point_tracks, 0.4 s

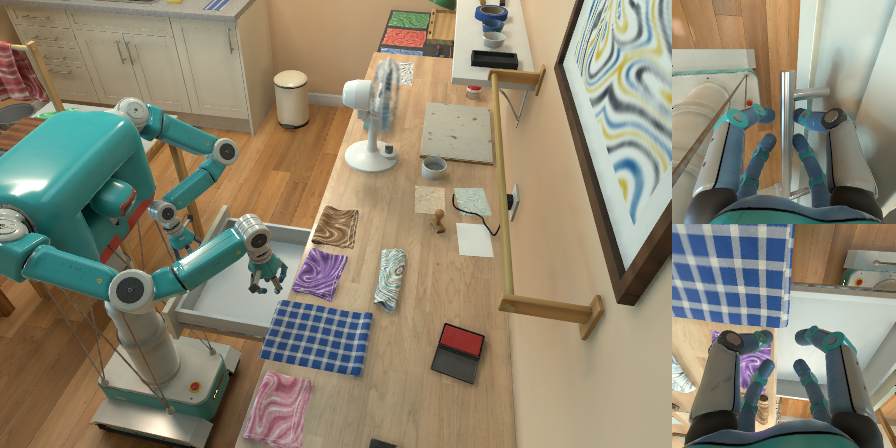R -173 163 1291, 12 67 73, -59 -54 59, 36, tips 0 -25 123, 25 0 123, 0 24 123, -25 0 123. L -489 116 1658, 30 73 61, 80 -54 25, 29, tips 0 21 123, 22 0 123, 0 -21 123, -21 0 123. Base. Camera 2011, -1 -73 -69
0: (260.6, 255.8, 1.203)
1: (276.4, 289.9, 1.274)
2: (265.8, 277.1, 1.307)
3: (0.000, -0.025, 0.123)
4: (0.025, 0.000, 0.123)
5: (0.000, 0.024, 0.123)
6: (-0.025, 0.000, 0.123)
10: (176.1, 231.7, 1.584)
11: (199.9, 252.6, 1.664)
12: (187.5, 260.6, 1.652)
13: (0.000, 0.021, 0.123)
14: (0.022, 0.000, 0.123)
15: (0.000, -0.021, 0.123)
16: (-0.021, 0.000, 0.123)
base: (0.000, 0.000, 0.000)

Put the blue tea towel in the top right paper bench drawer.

0: (260.7, 255.8, 1.203)
1: (276.5, 289.9, 1.274)
2: (265.9, 277.2, 1.307)
3: (0.000, -0.024, 0.123)
4: (0.024, 0.000, 0.123)
6: (-0.024, 0.000, 0.123)
10: (179.1, 221.7, 1.550)
11: (195.7, 244.4, 1.641)
12: (182.0, 250.6, 1.622)
16: (-0.022, 0.000, 0.123)
